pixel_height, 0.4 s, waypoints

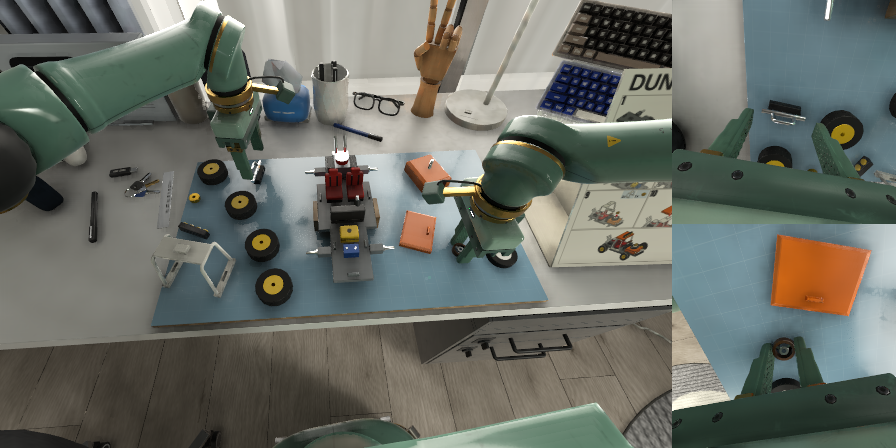R 216 434 242, 0 100 0, -7 0 100, 25. L -164 396 421, 0 100 0, -10 0 -100, 70. Base. Head -9 56. Camera 457, 0 83 56, 100 0 0

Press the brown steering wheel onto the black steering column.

R460241037500507497490 L251158060500500500500 B500500500
